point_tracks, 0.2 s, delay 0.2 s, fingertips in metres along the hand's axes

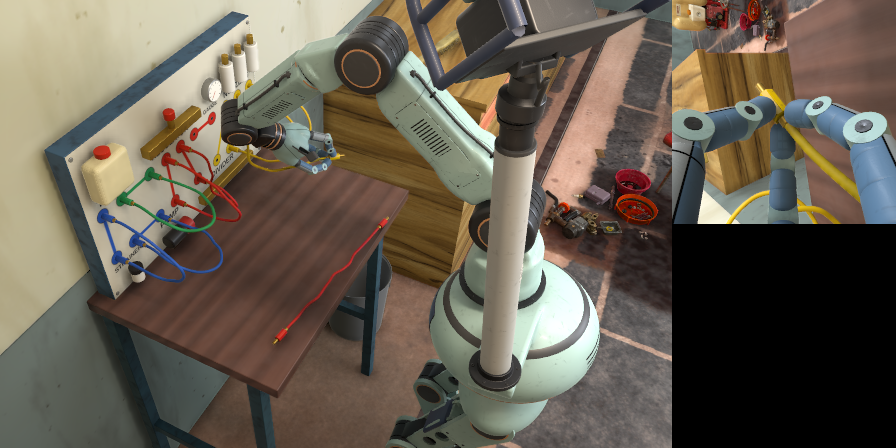R -23 -152 1489, 68 20 70, -67 56 49, 7, tips 0 -15 147, 9 4 145, -9 4 146. Base. Camera 1948, 1 -72 -70
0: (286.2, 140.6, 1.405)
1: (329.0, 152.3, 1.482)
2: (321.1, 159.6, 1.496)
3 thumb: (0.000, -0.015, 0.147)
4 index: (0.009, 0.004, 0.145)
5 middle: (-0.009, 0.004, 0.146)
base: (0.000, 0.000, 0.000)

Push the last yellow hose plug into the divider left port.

0: (272.0, 140.0, 1.364)
1: (311.1, 132.7, 1.452)
2: (307.5, 140.2, 1.462)
3 thumb: (0.000, -0.009, 0.144)
4 index: (-0.002, -0.001, 0.139)
5 middle: (0.003, 0.000, 0.139)
